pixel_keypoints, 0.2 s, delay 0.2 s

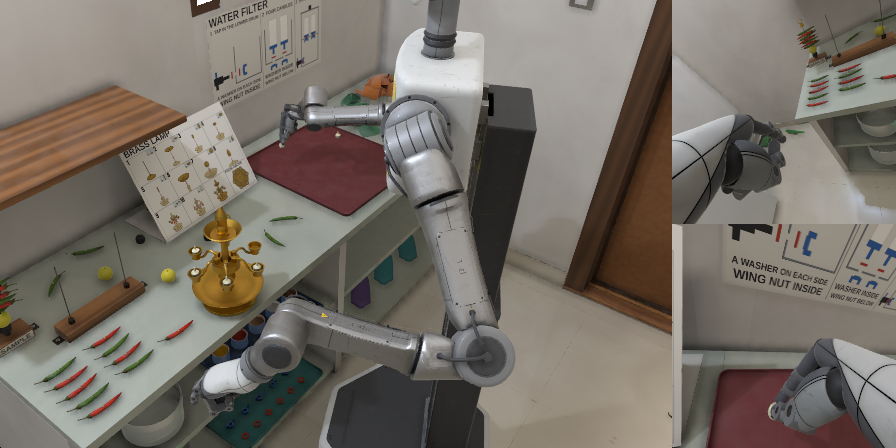R -183 -293 2169, -31 82 48, -37 -57 73, 0, tips 17 44 134, 17 60 135, 7 48 72, -11 45 63. L -202 347 1174, -3 80 60, 100 4 -1, 0, tips 27 -85 102, 31 -119 131, 6 -43 70, -11 -41 64. Base. Camera 1189, 2 -80 -60

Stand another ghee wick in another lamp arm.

R450336452442389451440385450t499506498i501495498m500500501r500500500 L387710500398774500387773500t500501501i500501500m501500499r500500501 B500500500
